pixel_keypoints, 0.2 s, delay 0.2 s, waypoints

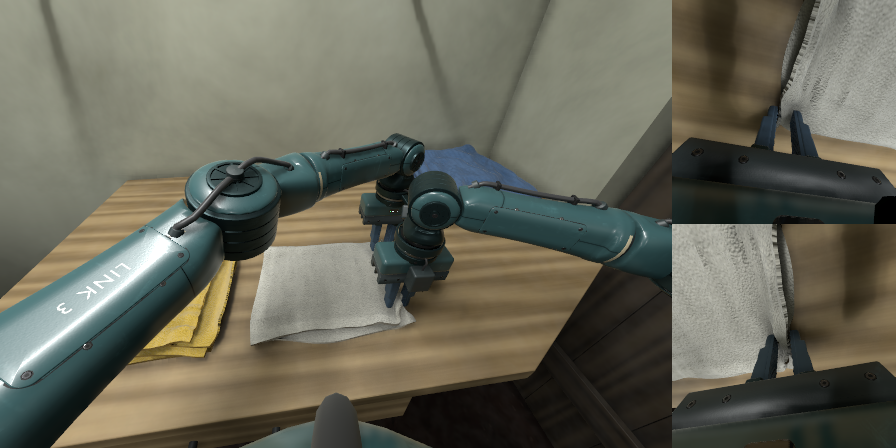R 109 134 453, -8 79 61, 99 -3 16, 18. L 99 46 566, -8 80 60, -99 2 -16, 19. Base. Head 0 38. Camera 1181, 0 -79 -61

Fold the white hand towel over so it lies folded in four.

R574540503549613504565612501 L552462506535531505547530503 B500500500
